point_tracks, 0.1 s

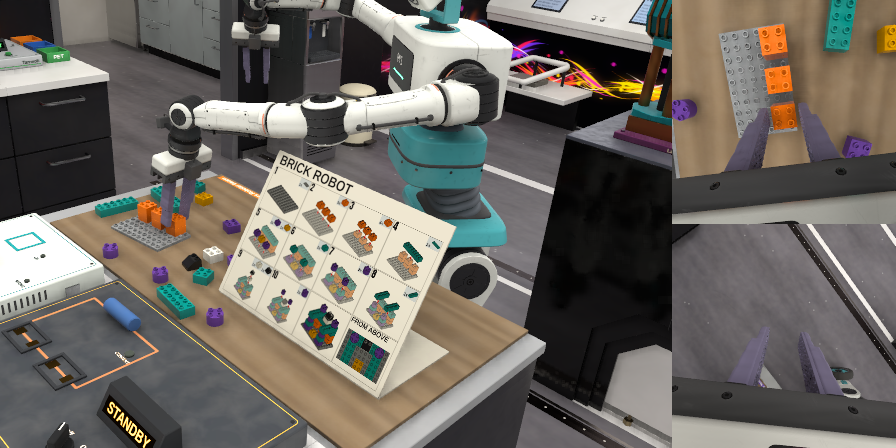R -232 -430 2038, -6 69 72, 100 5 3, 41. L -358 -17 1549, -23 81 54, 60 -32 73, 41. Base. Camera 748, 6 -89 -44
0: (255.1, 40.6, 1.952)
1: (245.7, 75.9, 2.037)
2: (266.3, 77.2, 2.039)
10: (180.1, 169.6, 1.484)
11: (184.5, 211.4, 1.571)
12: (163.6, 219.8, 1.527)
base: (0.000, 0.000, 0.000)

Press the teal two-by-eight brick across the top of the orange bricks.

0: (255.1, 40.8, 1.952)
1: (245.7, 76.0, 2.038)
2: (266.4, 77.3, 2.039)
10: (180.2, 165.1, 1.481)
11: (184.7, 207.2, 1.568)
12: (163.7, 215.5, 1.523)
